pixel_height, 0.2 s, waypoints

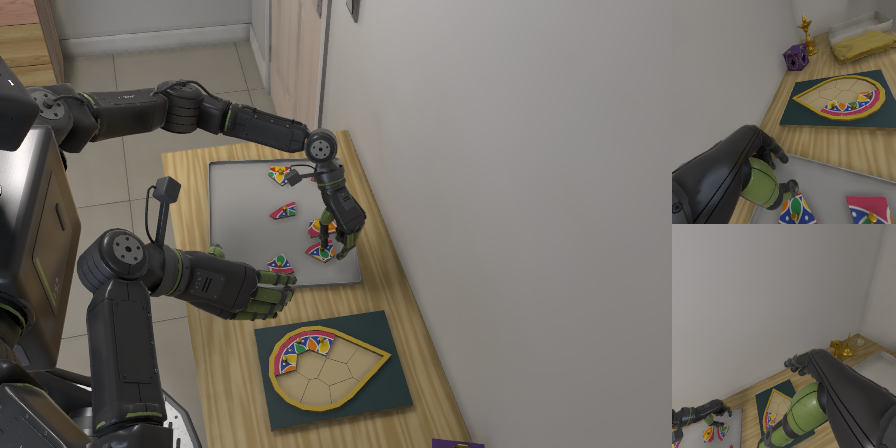R -55 815 597, 27 68 68, 91 6 -42, 96, tips 15 -12 123, 21 106 124, 4 106 125, -13 107 122, -28 104 102. L 87 1189 928, -16 97 -19, -75 0 66, 14, tips 15 -26 124, 16 -68 126, 6 -43 74, -10 -40 66, -21 -39 59. Base. Camera 1264, 6 77 64, 100 -8 0

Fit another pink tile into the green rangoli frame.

R251266449 L333236066504512496501t500500500i500500500m500500500r500500500l500500500 B500500500
